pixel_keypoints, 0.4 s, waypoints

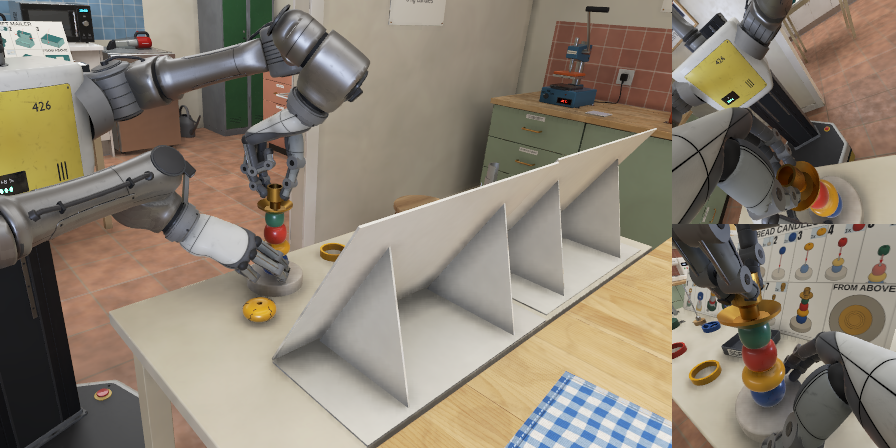R -133 71 894, 30 49 82, 86 22 -46, 77, tips 11 4 134, 26 98 136, 7 97 136, -11 44 71. L -104 -59 852, -6 92 39, 91 21 -35, 20, tips 15 -29 134, 26 -66 135, 6 -64 135, -11 -46 60. Base. Camera 473, 5 -91 -40

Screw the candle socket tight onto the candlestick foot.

R392516502401553504447577502t499499500i500500500m495506501 L438339500444448504432443500t499485496i499507498m501505498r500500500 B500500500
